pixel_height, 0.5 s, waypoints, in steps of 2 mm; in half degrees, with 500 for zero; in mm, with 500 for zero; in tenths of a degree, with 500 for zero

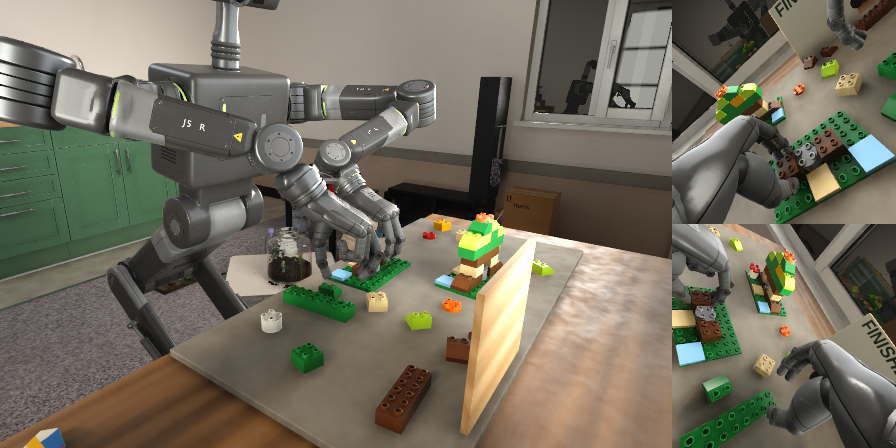R 17 287 639, 0 100 0, 100 0 7, 41, tips 15 19 124, 24 74 125, 7 74 125, -10 41 66, -21 40 59. L 93 334 831, 14 98 -10, -79 17 59, 26, tips 14 -24 124, 23 -65 125, 6 -65 125, -10 -43 56, -22 -42 50. Base. Camera 1117, 0 31 95, 100 -1 0

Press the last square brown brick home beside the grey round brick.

R344270415500500500501t500500500i500500500m500500500r500500500l499500500 L379259384500500500485t503465487i498517494m500515493r500500500l501501501 B500500500
